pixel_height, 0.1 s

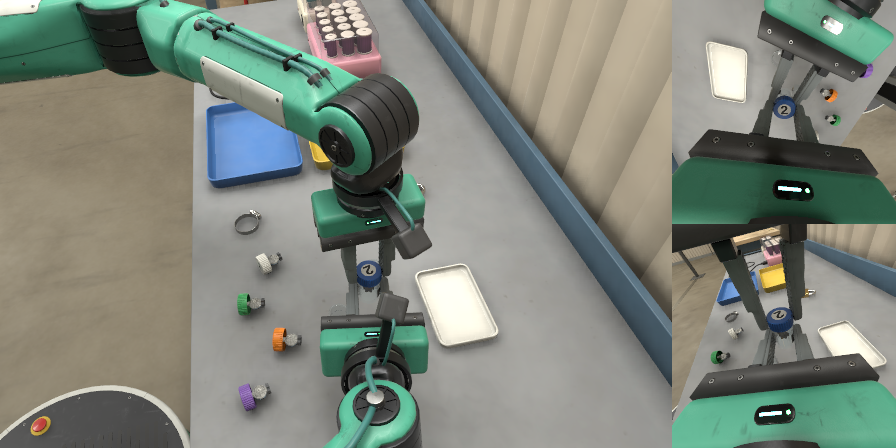R 11 504 354, -1 30 95, 100 0 1, 27. L 10 468 360, -1 100 0, -98 -1 -22, 31. Camera 619, -4 73 68, 100 6 0

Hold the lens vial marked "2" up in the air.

R367288115500500500487 L366267150500464500515
